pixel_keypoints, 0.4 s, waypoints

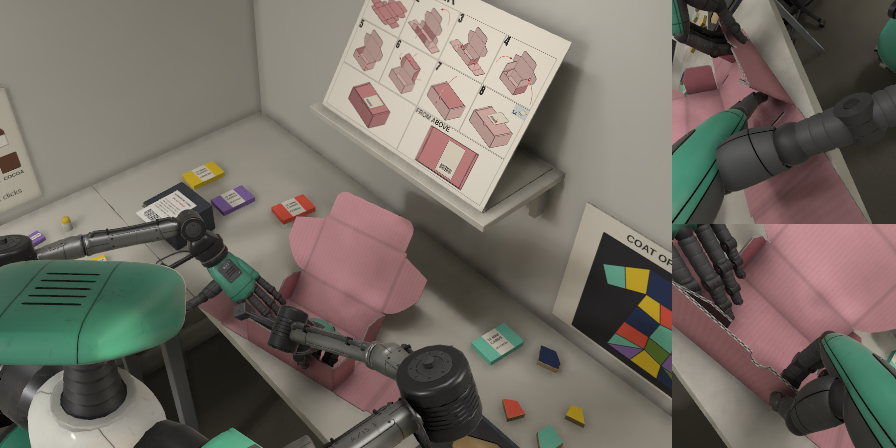R -52 261 1381, -5 78 63, 46 -54 71, 0, tips 18 41 121, 18 52 122, 7 51 124, -13 49 121, -28 52 109. L -199 177 1522, 6 58 81, -77 -50 41, 96, tips 122 -1 32, 28 -144 96, 4 -153 102, -18 -145 98, -40 -123 85. Base. Camera 1972, 0 -74 -68

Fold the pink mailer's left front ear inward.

R474645506470716505475706505t504535479i501486493m499488494r501497499l500500500 L381529486366568479411603484t500500500i497501502m500500500r500499500l500500500 B500500500
